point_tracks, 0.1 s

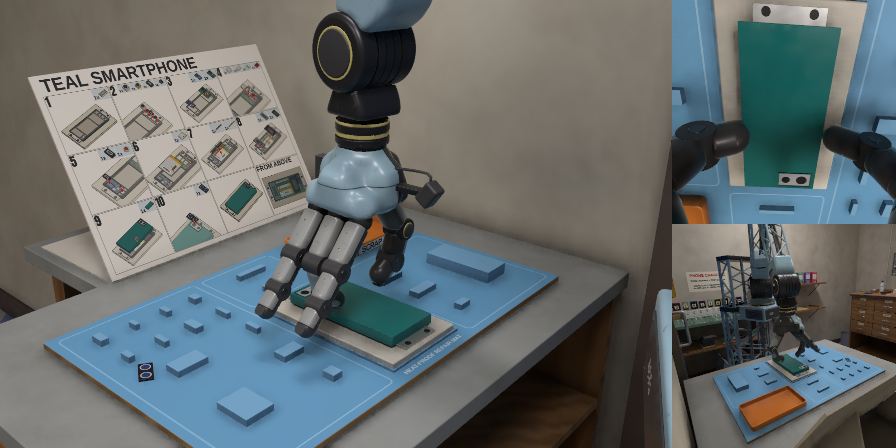R 27 75 877, -1 93 37, -66 27 -70, 56, tips 0 -38 162, 30 122 159, 0 41 166, -30 122 159. Camera 1308, 0 -93 -37
0: (360.1, 190.6, 0.833)
1: (378.0, 276.2, 0.903)
2: (337.0, 297.3, 0.850)
3: (0.000, -0.038, 0.162)
4: (0.030, 0.122, 0.159)
5: (0.000, 0.041, 0.166)
6: (-0.030, 0.122, 0.159)

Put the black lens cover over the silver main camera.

0: (359.9, 190.6, 0.834)
1: (376.6, 276.9, 0.902)
2: (338.3, 296.6, 0.853)
3: (0.000, -0.038, 0.160)
4: (0.030, 0.126, 0.156)
5: (0.000, 0.036, 0.163)
6: (-0.030, 0.125, 0.156)
